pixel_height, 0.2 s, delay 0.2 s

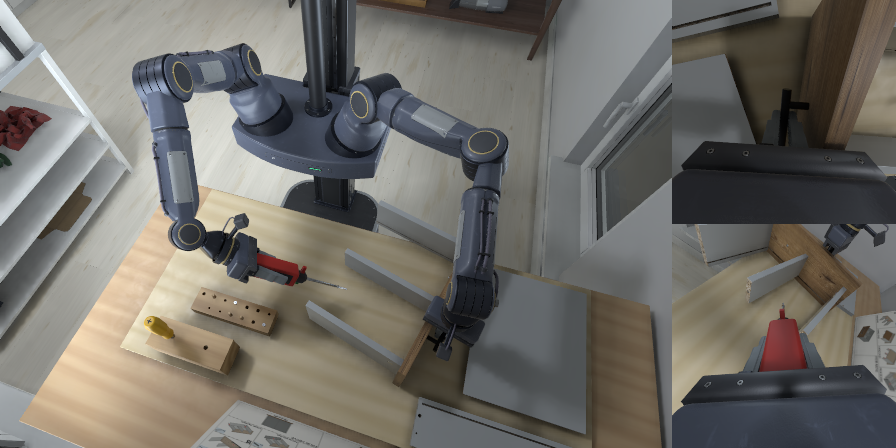R -140 835 364, 80 59 -13, 17 -43 -89, 42. L 231 903 235, 0 100 -4, -84 2 55, 11. Base. Camera 988, -1 86 51, 100 2 0

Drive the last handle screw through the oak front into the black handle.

R301272127511522475490 L442334086500500500489 B500500500
